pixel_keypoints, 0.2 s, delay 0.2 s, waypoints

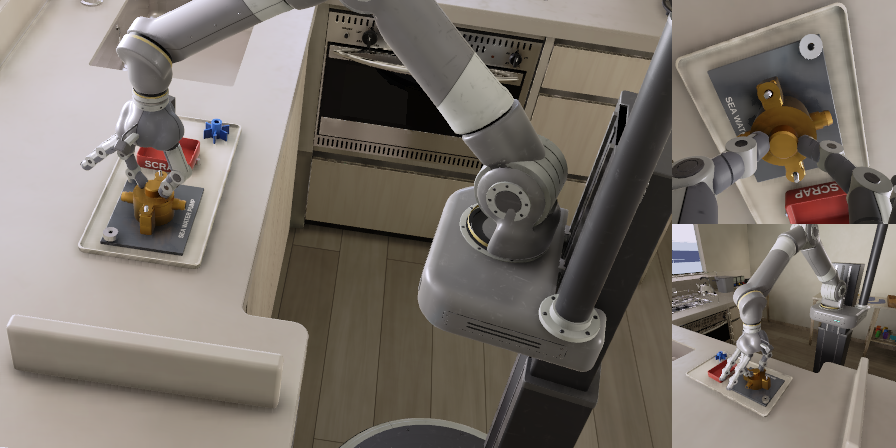R -332 -76 1645, -11 74 66, -90 -36 26, 25, tips 0 -26 175, 30 121 160, 0 23 177, -30 121 160. Camera 1150, 11 -74 -66

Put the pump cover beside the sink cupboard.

R316346494324432496310423493t500533485i500487508m500454474r500487509
